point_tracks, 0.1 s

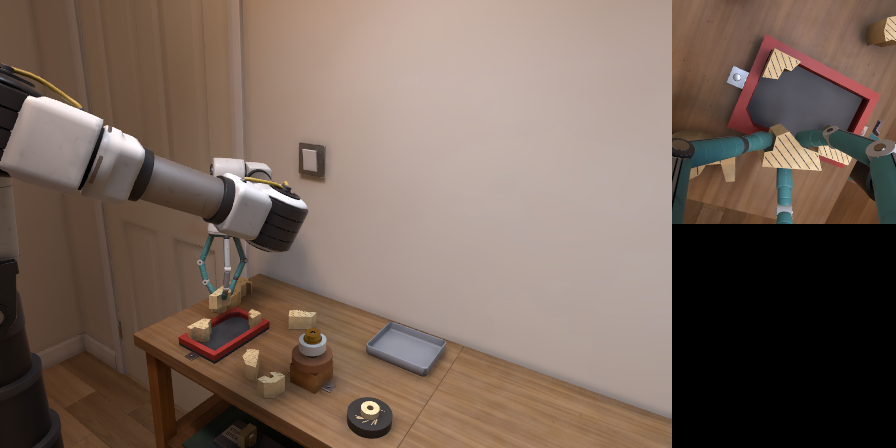R -279 170 1055, -6 99 12, -61 5 -79, 25, tips 0 -19 199, 17 9 200, -16 9 200. Base. Camera 1394, 4 -95 -31
0: (223.4, 243.9, 1.041)
1: (229.2, 290.3, 1.073)
2: (214.3, 293.6, 1.037)
3: (0.000, -0.019, 0.199)
4: (0.017, 0.009, 0.200)
5: (-0.016, 0.009, 0.200)
base: (0.000, 0.000, 0.000)

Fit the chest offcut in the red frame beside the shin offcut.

0: (221.5, 248.8, 1.029)
1: (224.5, 297.0, 1.048)
2: (213.1, 298.4, 1.029)
3: (0.000, -0.013, 0.198)
4: (0.007, 0.004, 0.197)
5: (-0.006, 0.005, 0.197)
